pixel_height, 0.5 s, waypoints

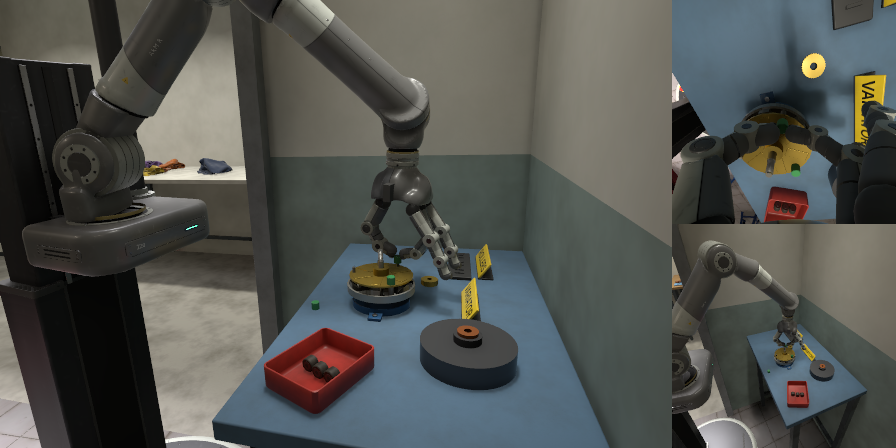R 111 278 776, -4 100 2, 85 4 -53, 6, tips 0 -17 159, 30 102 173, 0 12 160, -30 103 172. Base. Camera 361, -1 26 97, 100 4 0

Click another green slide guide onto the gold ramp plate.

R398256081500527499494t500516490i500494502m500478486r500497501 B500500500
